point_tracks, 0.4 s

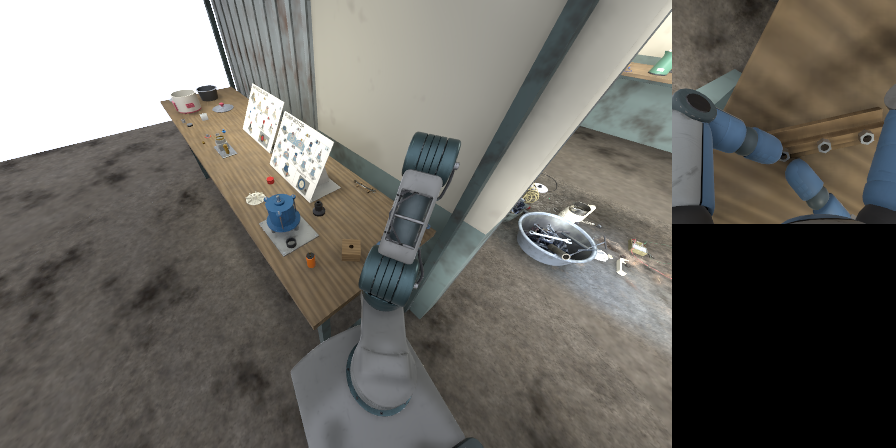R 279 59 932, 0 67 74, -42 -67 61, 12, tips 0 -15 127, 124 0 138, 0 15 127, -124 0 138. Base. Camera 733, 0 -67 -74
0: (409.1, 217.1, 0.843)
1: (404.4, 239.9, 0.922)
2: (399.8, 234.5, 0.941)
3: (0.000, -0.015, 0.127)
4: (0.124, 0.000, 0.138)
5: (0.000, 0.015, 0.127)
6: (-0.124, 0.000, 0.138)
base: (0.000, 0.000, 0.000)

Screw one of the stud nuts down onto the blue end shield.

0: (409.0, 217.4, 0.844)
1: (403.9, 239.5, 0.925)
2: (400.2, 235.1, 0.940)
3: (0.000, -0.010, 0.127)
5: (0.000, 0.010, 0.127)
